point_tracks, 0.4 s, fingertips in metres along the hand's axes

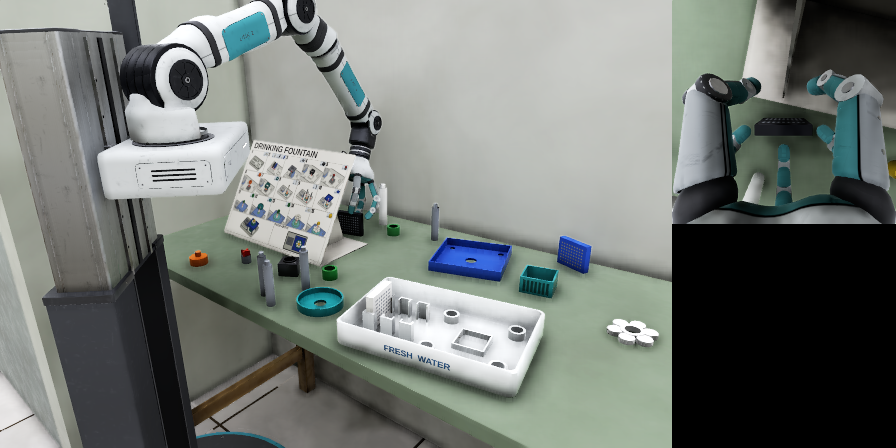R 33 -37 1382, -20 98 -9, -13 6 99, 93, tips 0 -54 147, 52 -17 146, 32 44 147, -32 44 147, -52 -17 147. Base. Camera 506, -4 -94 -34
0: (355.7, 167.4, 1.392)
1: (350.5, 207.8, 1.326)
2: (344.0, 211.3, 1.438)
3 thumb: (0.000, -0.054, 0.147)
4 index: (0.052, -0.017, 0.146)
5 middle: (0.032, 0.044, 0.147)
6 ring: (-0.032, 0.044, 0.147)
7 little: (-0.052, -0.017, 0.147)
base: (0.000, 0.000, 0.000)

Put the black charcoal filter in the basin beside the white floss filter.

0: (355.6, 168.2, 1.392)
1: (350.1, 208.8, 1.332)
2: (344.2, 211.9, 1.433)
3 thumb: (0.000, -0.047, 0.147)
4 index: (0.045, -0.014, 0.147)
5 middle: (0.028, 0.038, 0.147)
6 ring: (-0.028, 0.038, 0.147)
7 little: (-0.046, -0.015, 0.147)
